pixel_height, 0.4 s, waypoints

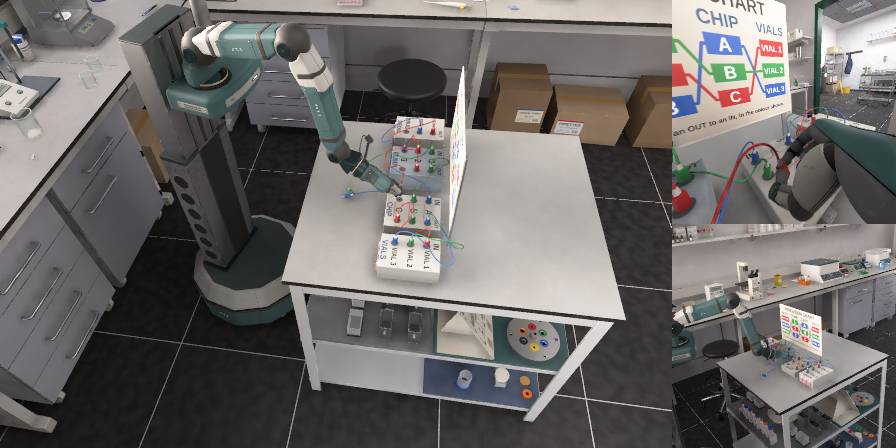R 158 1087 1064, 71 68 20, 36 -11 -93, 2, tips 17 34 106, 18 57 108, 6 45 63. Base. Camera 1173, -4 76 65, 100 5 0

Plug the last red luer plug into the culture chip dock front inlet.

R401192068508505494499t501508496i501493496m500500500 B500500500
